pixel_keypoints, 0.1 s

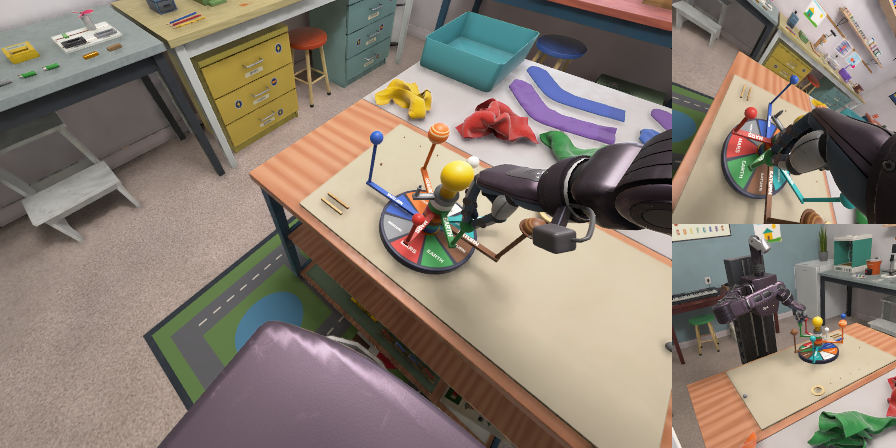R 206 -9 376, 0 53 85, -37 -79 49, 0, tips 13 32 105, 20 44 106, 5 46 105, -8 34 55, -18 33 50. Base. Camera 508, 0 -53 -85

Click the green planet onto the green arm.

R684403514640501508629483513t500504500i500498499m500496500r500500500l500500500
